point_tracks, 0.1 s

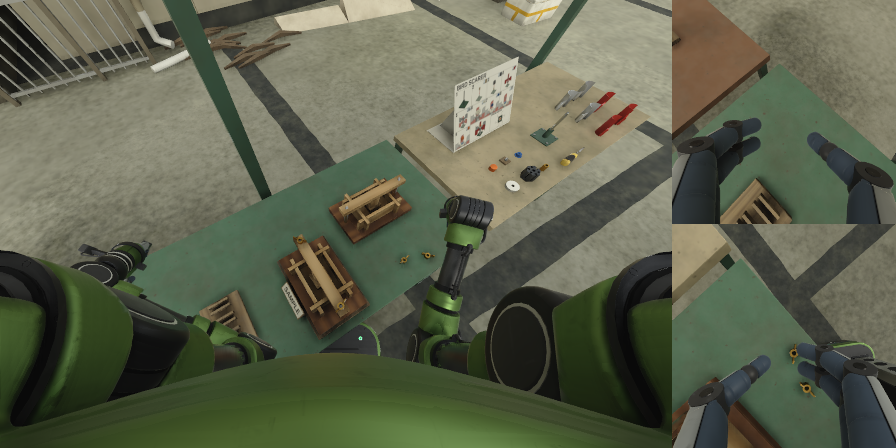R 379 24 779, 26 50 83, -7 86 -50, 28, tips 0 -23 146, 12 22 146, -12 22 147. L -558 116 655, -51 25 82, 31 -84 45, 50, tips 0 34 145, 12 -33 146, -12 -33 147. Base. Head 0 62. Camera 875, 0 -47 -88
0: (456.1, 210.7, 0.679)
1: (448.7, 224.0, 0.791)
2: (451.2, 236.8, 0.767)
3: (0.000, -0.023, 0.146)
4: (0.012, 0.022, 0.146)
5: (-0.012, 0.022, 0.147)
10: (124.0, 259.2, 0.556)
11: (142.4, 253.4, 0.670)
12: (125.0, 276.6, 0.639)
13: (0.000, 0.034, 0.145)
14: (0.012, -0.033, 0.146)
15: (-0.012, -0.033, 0.147)
base: (0.000, 0.000, 0.000)
head: (0.002, 1.080)

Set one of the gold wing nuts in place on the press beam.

0: (455.7, 210.5, 0.680)
1: (448.4, 223.9, 0.791)
2: (451.0, 236.6, 0.767)
3: (0.000, -0.023, 0.145)
5: (-0.012, 0.022, 0.146)
10: (123.9, 259.2, 0.556)
11: (142.4, 253.4, 0.671)
12: (125.0, 276.5, 0.640)
13: (0.000, 0.033, 0.145)
14: (0.012, -0.032, 0.146)
15: (-0.012, -0.032, 0.146)
base: (-0.001, 0.000, -0.010)
